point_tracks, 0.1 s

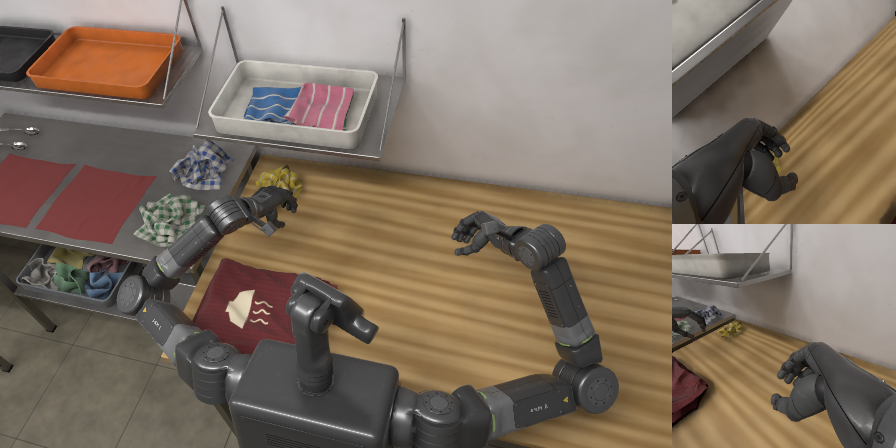R 274 43 1275, -53 47 71, 4 -82 57, 23, tips 15 28 124, 21 65 125, 4 66 125, -12 66 122, -28 68 109. L -128 -21 1483, 28 42 86, -50 83 -24, 32, tips 15 -24 124, 21 -70 125, 4 -71 125, -13 -71 122, -28 -73 109. Base. Camera 1293, -10 -62 -78
0: (497.5, 217.0, 1.190)
1: (458.9, 250.6, 1.263)
2: (457.2, 234.5, 1.287)
3: (0.015, 0.028, 0.124)
4: (0.021, 0.065, 0.125)
5: (0.004, 0.066, 0.125)
6: (-0.012, 0.066, 0.122)
7: (-0.028, 0.068, 0.109)
10: (267.7, 193.6, 1.379)
11: (280.2, 223.4, 1.477)
12: (290.7, 206.8, 1.489)
13: (0.015, -0.024, 0.124)
14: (0.021, -0.070, 0.125)
15: (0.004, -0.071, 0.125)
16: (-0.013, -0.071, 0.122)
17: (-0.028, -0.073, 0.109)
base: (0.000, 0.000, 0.000)

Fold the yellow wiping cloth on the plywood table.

0: (497.4, 217.1, 1.190)
1: (458.9, 250.7, 1.263)
2: (457.2, 234.4, 1.288)
6: (-0.012, 0.067, 0.122)
10: (268.3, 189.2, 1.425)
11: (279.9, 218.8, 1.522)
12: (292.0, 203.4, 1.532)
13: (0.015, -0.023, 0.124)
14: (0.021, -0.071, 0.125)
16: (-0.013, -0.072, 0.122)
17: (-0.028, -0.072, 0.109)
